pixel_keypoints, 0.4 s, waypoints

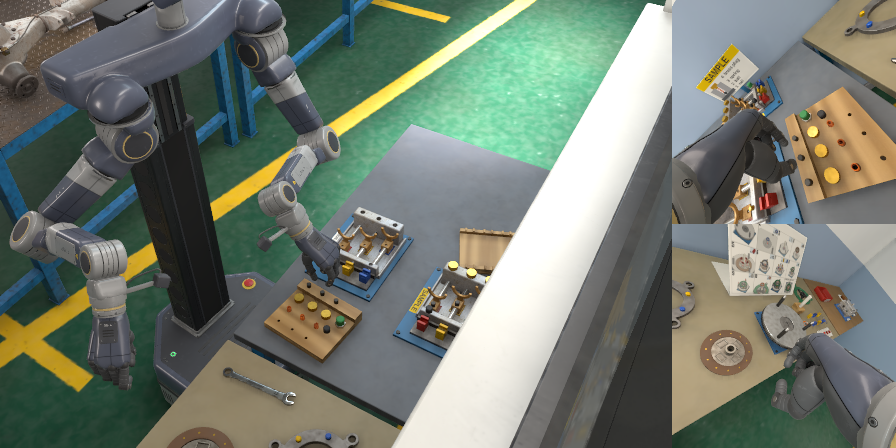R -397 290 1321, 2 70 71, 8 71 -70, 10, tips 18 29 106, 18 65 108, 6 43 74, -10 40 66, -21 39 59. L -35 133 1648, 4 68 74, -86 -35 37, 12, tips 15 -27 125, 15 -66 126, 6 -43 75, -10 -40 66, -21 -39 60. Base. Camera 1358, -2 -70 -71

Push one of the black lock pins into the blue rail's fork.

R279667501296710502294733499t500500500i500500500m500500499r500499499l501500500 L482541510478584510491594508t500500500i499500500m501500500r500500500l500501500 B501501500
